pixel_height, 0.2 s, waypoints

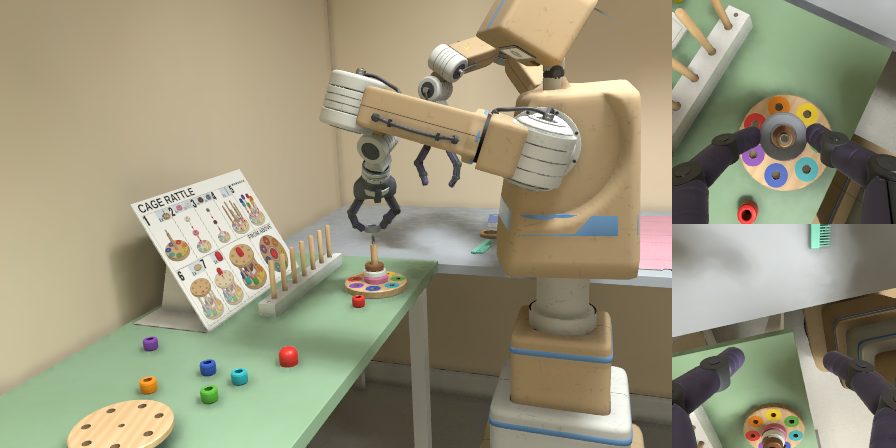R 247 294 1564, 0 100 0, 79 0 -61, 60, tips 0 -38 146, 0 38 146. L 59 342 1340, -6 85 52, 99 -1 13, 32, tips 0 24 146, 0 -25 147. Base. Camera 495, -2 24 97, 100 7 0

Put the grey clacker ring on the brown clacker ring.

R437180201500500500501t500500500i500500500 L372235126501500500485t500496499i500507498 B500499500
